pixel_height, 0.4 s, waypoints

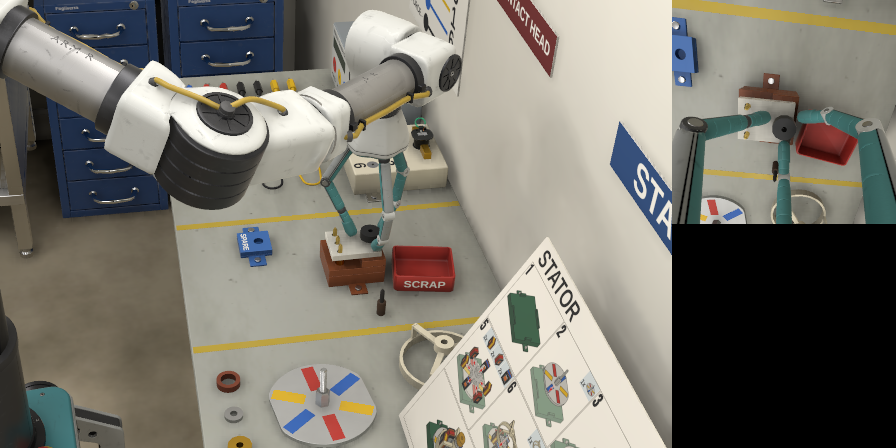R 83 953 1240, 0 100 0, 98 0 -22, 37, tips 0 -25 199, 22 13 199, -22 13 199. Base. Camera 1018, 2 60 80, 100 -4 0

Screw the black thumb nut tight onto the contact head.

R370231065500415500486t500507500i493497500m507495500 B500500500
